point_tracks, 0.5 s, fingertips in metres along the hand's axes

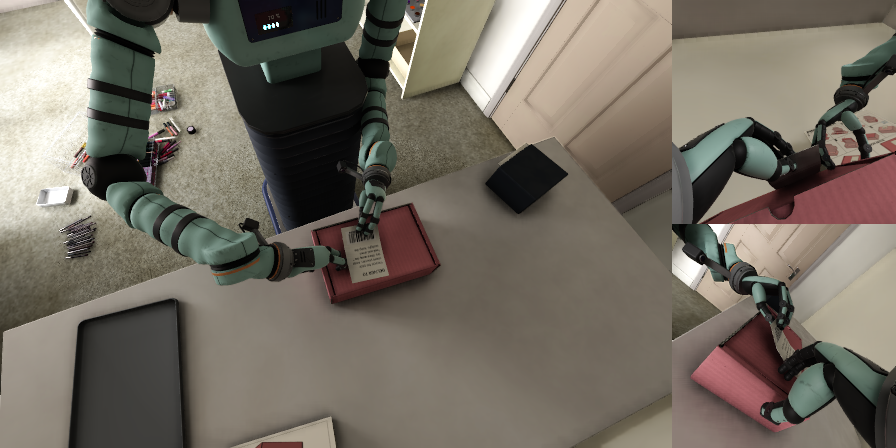R -24 84 614, 21 37 90, 97 -21 -14, 42, tips 12 12 104, 18 67 106, 3 67 106. L 53 10 623, -32 95 -2, -22 -5 97, 0, tips 13 -36 104, 20 -44 104, 3 -45 105. Base. Camera 1473, 0 -40 -91
0: (305.2, 246.9, 0.506)
1: (308.4, 267.7, 0.619)
2: (338.1, 261.7, 0.610)
3 thumb: (0.012, 0.012, 0.104)
4 index: (0.018, 0.067, 0.106)
5 middle: (0.003, 0.067, 0.106)
10: (379.4, 172.5, 0.626)
11: (359.2, 227.5, 0.633)
12: (362.2, 228.1, 0.613)
13 thumb: (0.013, -0.036, 0.104)
14 index: (0.020, -0.044, 0.104)
15 middle: (0.003, -0.045, 0.105)
base: (0.000, 0.000, 0.000)

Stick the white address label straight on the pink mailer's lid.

0: (306.3, 248.0, 0.509)
1: (308.4, 268.4, 0.622)
2: (338.4, 262.5, 0.614)
5 middle: (0.004, 0.068, 0.107)
10: (376.1, 171.3, 0.625)
11: (359.5, 227.5, 0.633)
12: (362.4, 228.0, 0.613)
13 thumb: (0.014, -0.053, 0.097)
14 index: (0.017, -0.033, 0.099)
15 middle: (0.003, -0.039, 0.102)
